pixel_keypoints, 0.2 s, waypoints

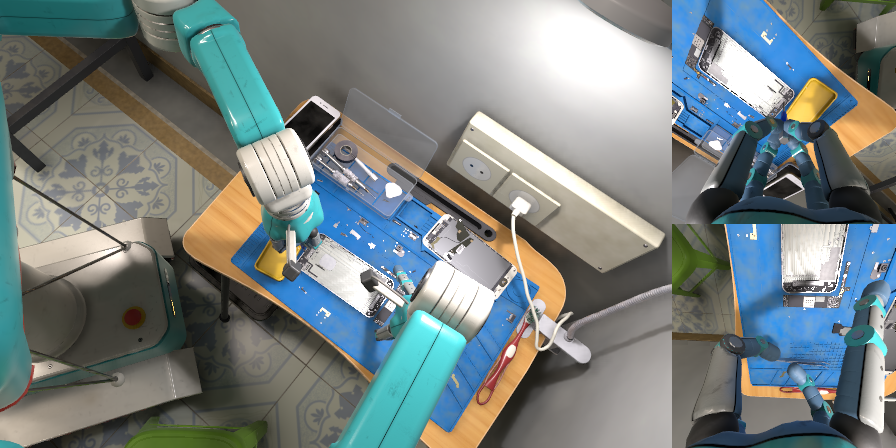R 108 159 700, -5 36 93, 99 -13 10, 16, tips 0 -15 111, 93 0 111, 0 14 111, -95 0 110. L -55 19 726, 5 38 92, -66 71 -26, 3, tips 0 8 123, 8 0 123, 0 -8 123, -9 0 124. Base. Camera 785, 5 -36 -93

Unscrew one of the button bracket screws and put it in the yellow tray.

R592639500559663500585658501i503500496m500500500r499500499 L454467500458520503470514497t500491495i484502490m499516490r518502489 B500500500
